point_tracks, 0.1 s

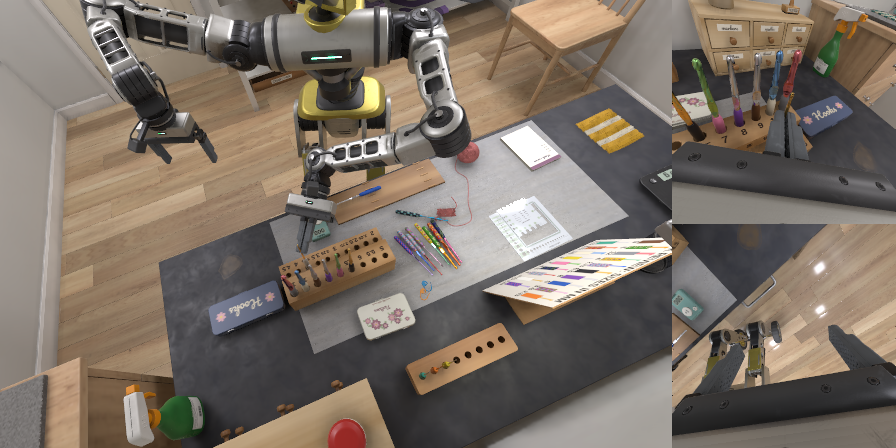R -358 -163 796, 10 48 87, -99 0 12, 110. L -80 57 768, -22 98 -5, -95 -20 22, 2. Base. Camera 835, -10 -48 -87
0: (161.1, 119.4, 0.691)
1: (214.1, 155.8, 0.789)
2: (164.2, 156.9, 0.804)
10: (312.5, 197.6, 0.774)
11: (297.0, 245.9, 0.770)
12: (305.8, 247.9, 0.765)
base: (0.000, 0.000, 0.000)

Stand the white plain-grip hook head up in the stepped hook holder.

0: (161.0, 119.3, 0.691)
1: (214.0, 155.8, 0.789)
2: (164.1, 156.8, 0.804)
10: (313.5, 201.0, 0.786)
11: (298.7, 248.6, 0.783)
12: (306.4, 250.4, 0.779)
